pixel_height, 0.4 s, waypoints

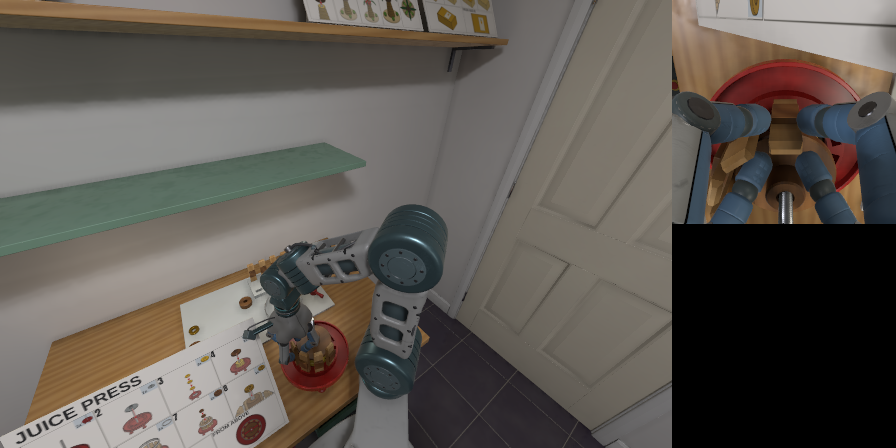R -113 639 365, 0 100 -1, 19 1 98, 34, tips 0 -27 157, 26 0 157, 0 26 158, -27 0 157. Base. Camera 781, 0 55 83, 100 0 0

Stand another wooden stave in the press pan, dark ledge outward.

R291336171500499501501t500500500i500500500m500501499r500500500 B500500500
